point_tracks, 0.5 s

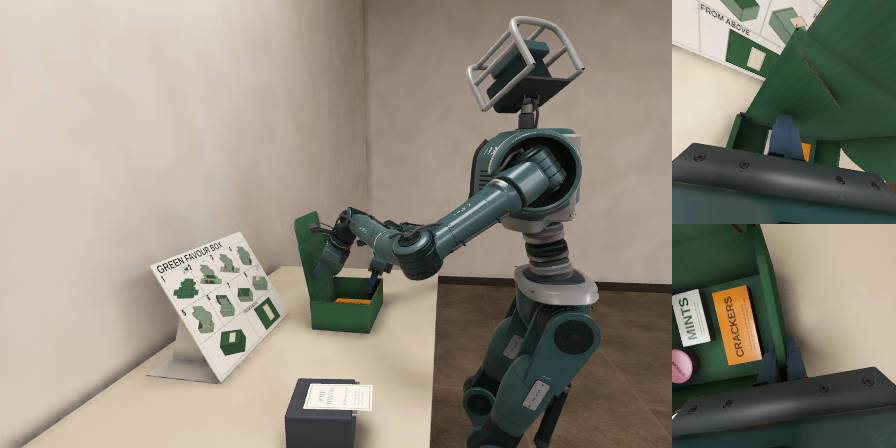R 113 215 1382, -32 92 24, 24 -17 96, 9. L -54 140 1209, -49 72 49, 20 -46 87, 0. Base. Camera 1266, -4 -99 -16
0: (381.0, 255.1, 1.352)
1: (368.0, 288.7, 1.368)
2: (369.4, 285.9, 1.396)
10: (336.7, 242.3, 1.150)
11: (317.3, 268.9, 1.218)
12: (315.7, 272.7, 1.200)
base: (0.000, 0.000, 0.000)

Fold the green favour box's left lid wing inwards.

0: (380.8, 255.3, 1.353)
1: (367.6, 289.8, 1.359)
2: (369.6, 285.6, 1.402)
10: (348.5, 244.3, 1.123)
11: (327.0, 270.8, 1.190)
12: (325.5, 274.7, 1.173)
